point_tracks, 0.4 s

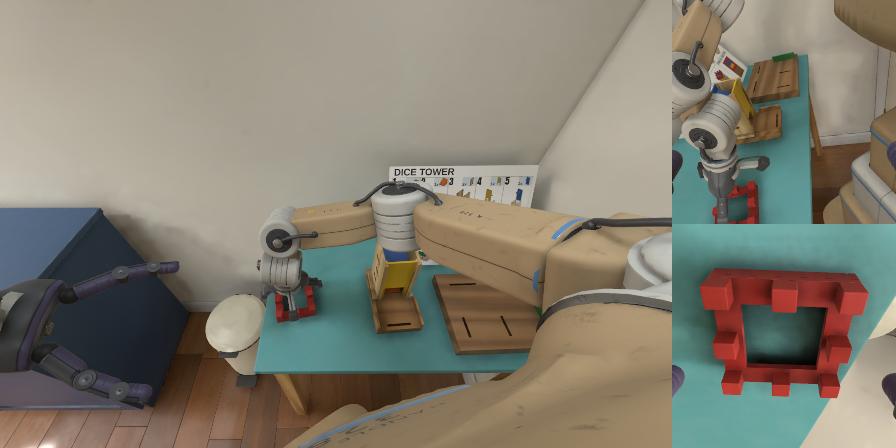R -115 173 697, -8 41 91, -98 15 -15, 126, tips 0 -72 146, 0 72 147. L -226 123 331, 88 16 44, 10 85 -51, 126, tips 0 75 146, 0 -74 147. Base. Camera 692, 0 -69 -72
0: (286.8, 279.4, 0.588)
1: (318.5, 284.2, 0.708)
2: (262.4, 294.8, 0.686)
3: (0.000, -0.072, 0.146)
4: (0.000, 0.072, 0.147)
10: (16.8, 321.8, 0.279)
11: (136.0, 391.3, 0.293)
12: (166.4, 266.8, 0.369)
13: (0.000, 0.075, 0.146)
14: (0.000, -0.074, 0.147)
base: (0.000, 0.000, 0.000)

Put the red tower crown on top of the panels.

0: (287.8, 281.3, 0.593)
1: (318.8, 285.7, 0.713)
2: (263.6, 296.1, 0.692)
3: (0.000, -0.069, 0.146)
4: (0.000, 0.069, 0.147)
10: (17.2, 322.3, 0.279)
11: (136.3, 391.8, 0.294)
12: (166.6, 267.2, 0.369)
